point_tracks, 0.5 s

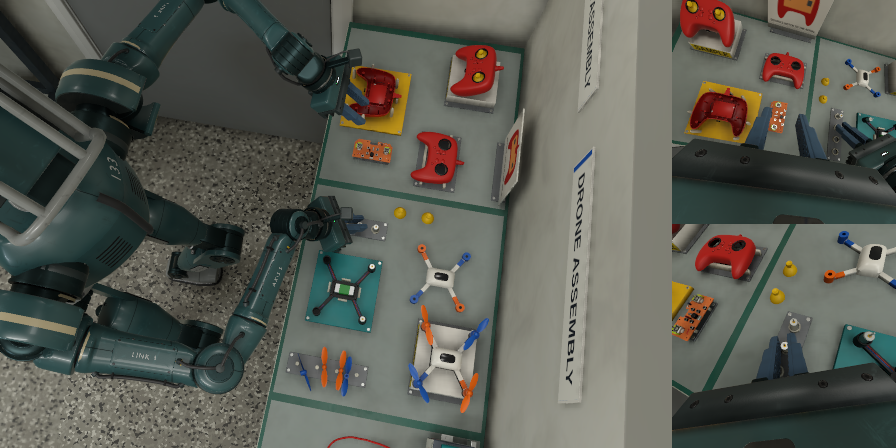R 51 -1 1282, 68 -1 73, 34 89 -30, 11. L 50 -234 1193, 62 35 70, -19 93 -30, 35. Base. Camera 1253, -1 -31 -95
0: (320.5, 223.1, 1.194)
1: (355.7, 216.2, 1.287)
2: (360.7, 228.7, 1.277)
10: (322.6, 78.8, 1.109)
11: (357.1, 121.2, 1.185)
12: (361.7, 97.9, 1.201)
base: (0.000, 0.000, 0.000)

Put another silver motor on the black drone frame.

0: (290.1, 239.9, 1.137)
1: (328.9, 232.2, 1.230)
2: (333.6, 244.5, 1.222)
10: (322.5, 78.8, 1.108)
11: (357.0, 121.2, 1.184)
12: (361.7, 97.9, 1.201)
